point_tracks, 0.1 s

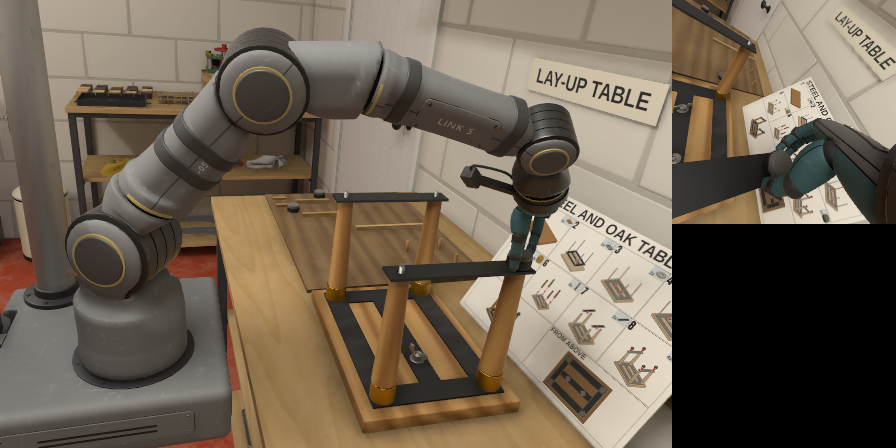R 263 47 730, -9 92 38, 55 -27 79, 36, tips 13 15 105, 20 63 106, 6 63 105. Base. Camera 571, 9 -91 -40
0: (539.1, 175.8, 0.685)
1: (513.3, 262.4, 0.708)
2: (523.7, 249.9, 0.752)
3: (0.013, 0.015, 0.105)
4: (0.020, 0.063, 0.106)
5: (0.006, 0.063, 0.105)
base: (0.000, 0.000, 0.000)

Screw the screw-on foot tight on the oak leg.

0: (540.3, 176.4, 0.680)
1: (521.7, 262.0, 0.712)
2: (517.4, 250.6, 0.745)
3: (0.013, 0.019, 0.105)
4: (0.020, 0.058, 0.106)
5: (0.006, 0.058, 0.105)
